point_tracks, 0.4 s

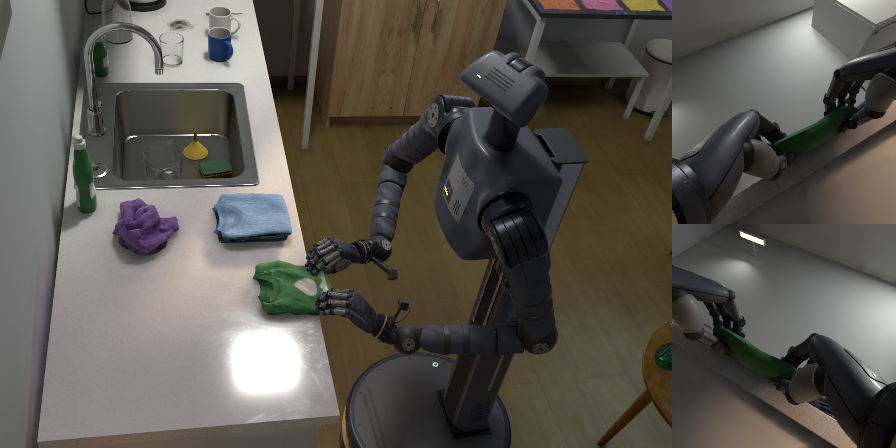R -52 123 1991, -81 54 -23, -17 -58 -79, 4, tips 16 38 123, 21 57 125, 4 58 125, -13 54 122, -27 55 109. L -32 194 1914, -94 3 33, 23 78 59, 4, tips 16 -39 122, 20 -58 125, 4 -58 125, -12 -54 122, -28 -56 109. Base. Camera 1434, 11 -74 -66
0: (352.5, 245.3, 2.019)
1: (315.4, 274.0, 2.001)
2: (313.5, 268.9, 1.982)
3: (0.016, 0.038, 0.123)
4: (0.021, 0.057, 0.125)
5: (0.004, 0.058, 0.125)
6: (-0.013, 0.054, 0.122)
7: (-0.027, 0.055, 0.109)
10: (369.3, 302.9, 1.875)
11: (323.2, 306.1, 1.921)
12: (320.9, 299.1, 1.907)
13: (0.016, -0.039, 0.122)
14: (0.020, -0.058, 0.125)
15: (0.004, -0.058, 0.125)
16: (-0.012, -0.054, 0.122)
17: (-0.028, -0.056, 0.109)
base: (0.000, 0.000, 0.000)

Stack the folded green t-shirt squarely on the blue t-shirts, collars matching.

0: (352.6, 243.8, 2.013)
1: (314.9, 271.8, 1.993)
2: (313.4, 267.4, 1.977)
3: (0.017, 0.056, 0.116)
4: (0.020, 0.045, 0.121)
5: (0.004, 0.051, 0.123)
6: (-0.013, 0.051, 0.122)
7: (-0.027, 0.053, 0.109)
10: (369.6, 300.9, 1.870)
11: (322.9, 303.6, 1.914)
12: (321.0, 297.6, 1.903)
13: (0.018, -0.055, 0.116)
14: (0.020, -0.046, 0.121)
15: (0.004, -0.051, 0.122)
16: (-0.012, -0.053, 0.122)
17: (-0.028, -0.055, 0.109)
